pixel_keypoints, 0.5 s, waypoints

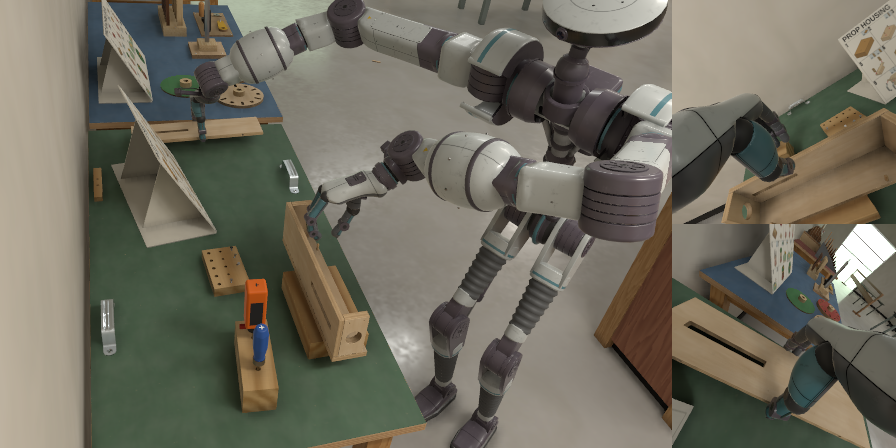R -451 -322 2061, -11 79 60, -29 -60 74, 104, tips 21 -1 153, 30 124 155, 6 125 155. L -21 11 1385, -33 79 51, 88 7 46, 31, tips 21 -32 153, 30 -83 155, 6 -83 154. Base. Camera 1888, 13 -79 -60

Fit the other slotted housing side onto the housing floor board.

R401255441392318451386286440t501522501i499485502m500490501 L508440500t500500500i500500499m500500501 B500500500
